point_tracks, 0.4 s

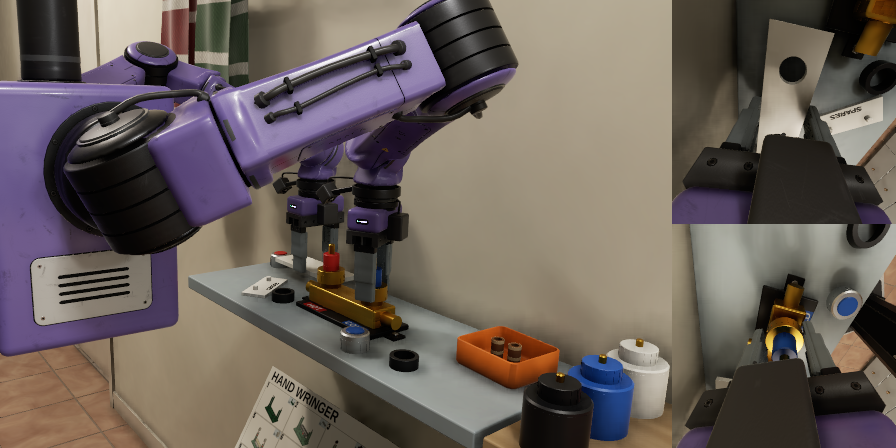R 54 94 946, -3 98 21, -43 17 -89, 46. L -39 70 1169, -3 98 20, -79 10 -61, 55. Base. Camera 347, 3 -98 -21
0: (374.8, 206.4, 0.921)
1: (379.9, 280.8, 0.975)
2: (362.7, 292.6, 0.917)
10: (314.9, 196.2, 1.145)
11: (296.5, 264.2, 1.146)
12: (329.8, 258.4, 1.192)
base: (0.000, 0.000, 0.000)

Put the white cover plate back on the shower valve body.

0: (375.0, 204.4, 0.921)
1: (381.4, 278.3, 0.979)
2: (361.4, 291.4, 0.912)
10: (314.8, 196.0, 1.144)
11: (298.7, 263.7, 1.149)
12: (327.5, 258.6, 1.189)
